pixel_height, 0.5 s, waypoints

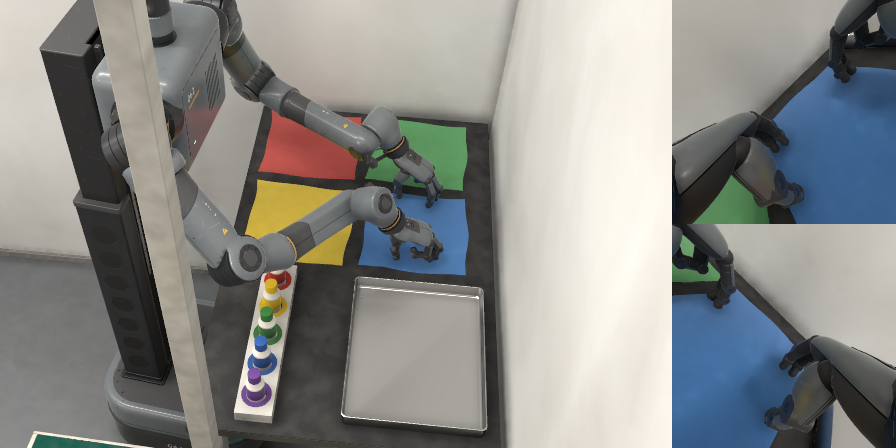R 215 1467 1255, 1 100 0, 100 -1 7, 59, tips 17 9 123, 27 85 124, 6 85 124, -13 40 67. L 230 1468 1443, 0 100 -1, -96 0 27, 60, tips 17 -9 124, 27 -85 125, 6 -85 125, -13 -40 67. Base. Camera 1492, 2 74 68, 100 -2 0

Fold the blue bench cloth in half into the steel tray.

R411255020500500500499t500500500i500499500m500499500r500500500 L413198018500500500501t500500500i500500500m500500500r500500499
